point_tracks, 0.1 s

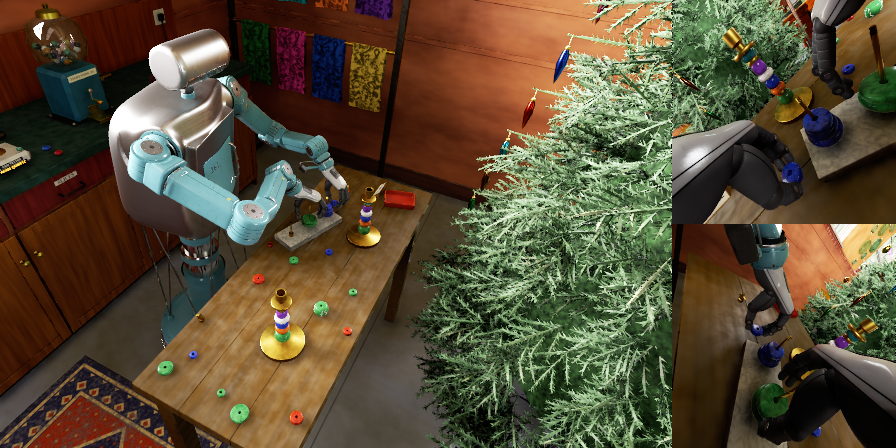R -95 -32 1494, -6 77 64, 97 -10 21, 58, tips 15 10 125, 24 83 125, 6 83 125. L -4 -87 1617, -6 76 64, -85 -38 37, 25, tips 15 -26 124, 24 -67 125, 6 -66 125. Base. Camera 1010, 6 -76 -64
0: (309.2, 186.3, 1.417)
1: (297.6, 215.1, 1.486)
2: (319.1, 213.0, 1.502)
3: (0.015, 0.010, 0.125)
4: (0.024, 0.083, 0.125)
5: (0.006, 0.083, 0.125)
10: (335.9, 174.4, 1.540)
11: (329.1, 198.4, 1.626)
12: (339.0, 202.6, 1.609)
13: (0.015, -0.026, 0.124)
14: (0.024, -0.067, 0.125)
15: (0.006, -0.066, 0.125)
base: (0.000, 0.000, 0.000)

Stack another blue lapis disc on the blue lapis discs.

0: (309.7, 177.6, 1.393)
1: (296.8, 207.4, 1.460)
2: (320.9, 205.1, 1.478)
3: (0.015, 0.006, 0.125)
4: (0.024, 0.087, 0.125)
5: (0.006, 0.088, 0.126)
10: (334.5, 167.1, 1.498)
11: (329.2, 192.8, 1.581)
12: (336.1, 195.7, 1.570)
13: (0.016, -0.032, 0.123)
14: (0.024, -0.063, 0.124)
15: (0.006, -0.064, 0.124)
